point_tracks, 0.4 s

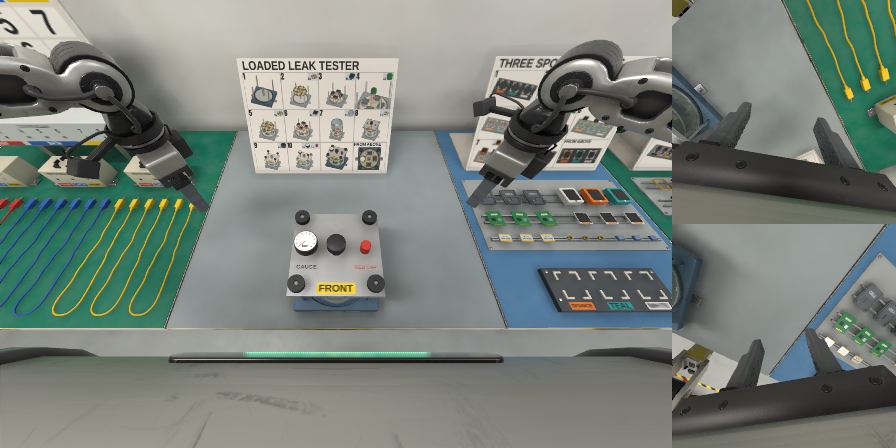R 290 -64 445, 0 53 85, 70 -61 38, 53. L -289 -63 444, 0 53 85, -70 -60 38, 80. Base. Head 0 58. Camera 529, 0 -53 -85
0: (524.1, 139.3, 0.343)
1: (472.2, 201.0, 0.431)
2: (488.9, 180.6, 0.459)
10: (146.3, 140.3, 0.343)
11: (178.2, 178.1, 0.463)
12: (201.4, 205.8, 0.425)
base: (0.000, 0.000, 0.000)
head: (0.000, 1.012)

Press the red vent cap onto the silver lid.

done
